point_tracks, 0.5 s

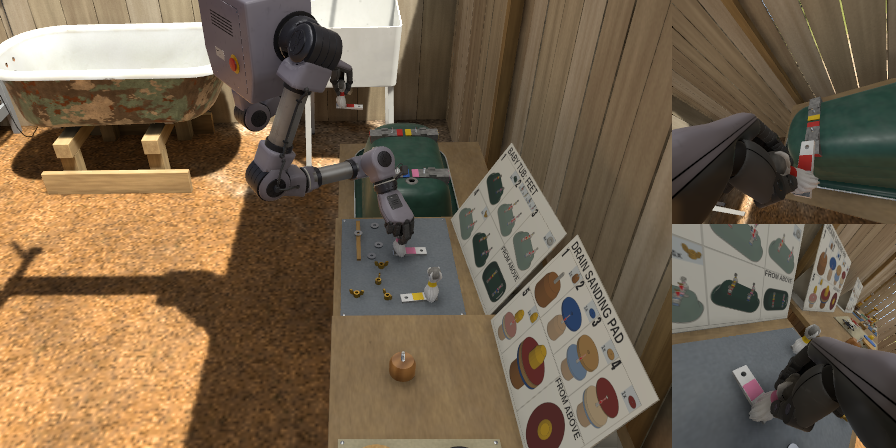R 182 35 1677, 3 80 60, 47 52 -71, 13, tips 15 31 124, 21 59 125, 5 59 125, -12 41 58, -27 38 53. L 21 -466 2104, 2 80 60, -83 35 -44, 12, tips 15 -32 124, 21 -58 125, 5 -59 126, -12 -43 56, -28 -40 51. Base. Camera 1111, -3 -80 -60
0: (401.8, 200.4, 1.605)
1: (396.8, 232.5, 1.689)
2: (403.2, 238.8, 1.666)
3: (0.015, 0.031, 0.124)
4: (0.021, 0.059, 0.125)
5: (0.005, 0.059, 0.125)
6: (-0.012, 0.041, 0.058)
7: (-0.027, 0.038, 0.053)
10: (340.4, 57.4, 2.032)
11: (337.2, 91.5, 2.097)
12: (344.6, 89.2, 2.111)
13: (0.015, -0.032, 0.124)
14: (0.021, -0.058, 0.125)
15: (0.005, -0.059, 0.126)
16: (-0.012, -0.043, 0.056)
17: (-0.028, -0.040, 0.051)
base: (0.000, 0.000, 0.000)

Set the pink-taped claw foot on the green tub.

0: (406.4, 168.5, 1.548)
1: (402.2, 204.5, 1.627)
2: (406.6, 208.1, 1.613)
3: (0.019, 0.067, 0.107)
4: (0.020, 0.040, 0.117)
5: (0.005, 0.040, 0.115)
6: (-0.012, 0.043, 0.055)
7: (-0.027, 0.040, 0.051)
10: (340.5, 56.8, 2.031)
11: (338.8, 90.5, 2.098)
12: (343.5, 89.0, 2.107)
13: (0.020, -0.065, 0.109)
14: (0.019, -0.040, 0.117)
15: (0.005, -0.038, 0.113)
17: (-0.027, -0.040, 0.051)
